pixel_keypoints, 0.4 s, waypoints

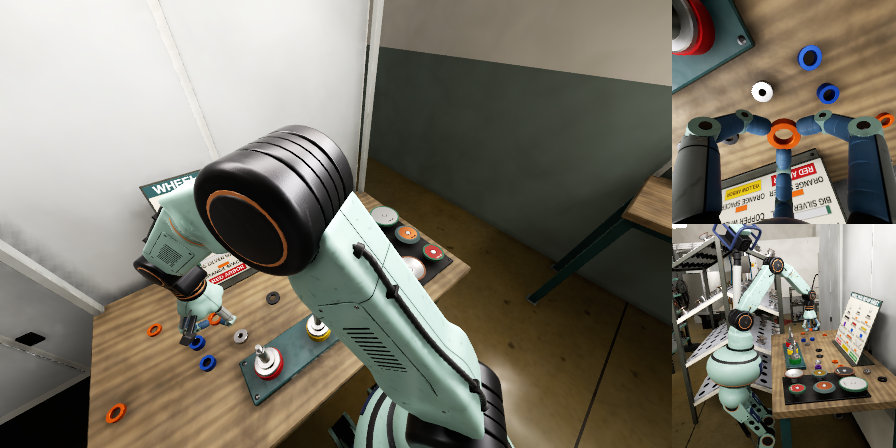R -310 247 584, -2 72 69, -94 -24 22, 31, tips 0 -24 132, 20 11 132, -20 11 132. Base. Head -36 44. Camera 1536, 0 -72 -69

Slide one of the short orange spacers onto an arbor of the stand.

R389628278415670313401661311t500503499i495498497m505498498 B500500500
